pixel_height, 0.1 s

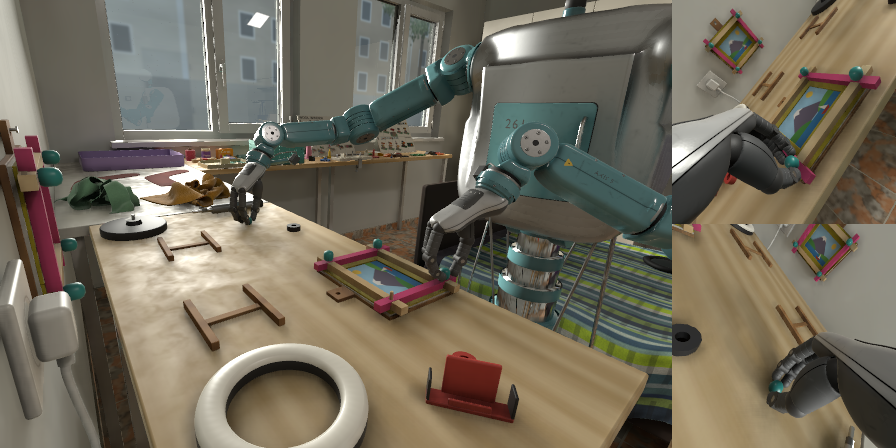R -215 257 851, 0 100 0, -49 0 -87, 16, tips 15 31 124, 24 61 126, 7 62 125. L 188 233 517, 0 100 0, 94 0 34, 15, tips 15 -31 124, 23 -62 126, 6 -61 125. Base. Camera 275, 1 30 95, 100 -4 0

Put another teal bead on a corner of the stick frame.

R247217016500500500498t500500501i500497500m500498500 L448260058500500500511t500505500i501494500m500493500 B500500500
